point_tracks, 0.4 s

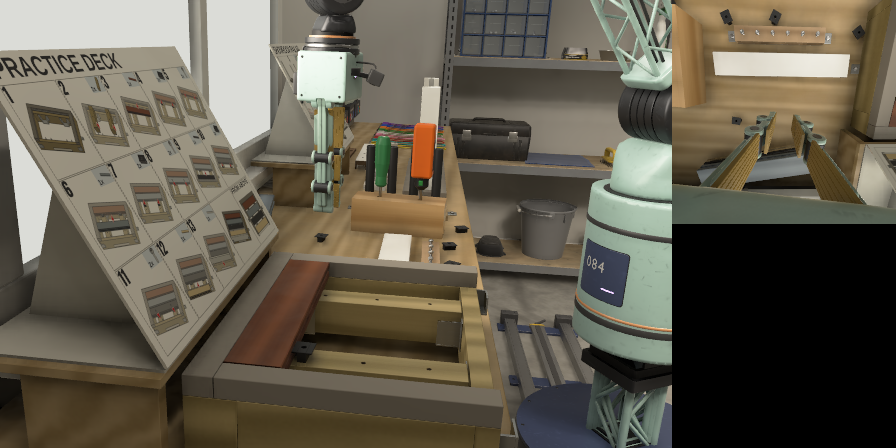R -15 -49 1105, -3 96 26, -26 24 -93, 32. Base. Camera 388, 3 -96 -28
0: (328.7, 124.7, 1.074)
1: (330.6, 191.6, 1.129)
2: (322.2, 197.7, 1.081)
base: (0.000, 0.000, 0.000)

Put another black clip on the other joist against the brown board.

0: (329.3, 127.0, 1.164)
1: (331.8, 188.3, 1.222)
2: (323.3, 194.3, 1.174)
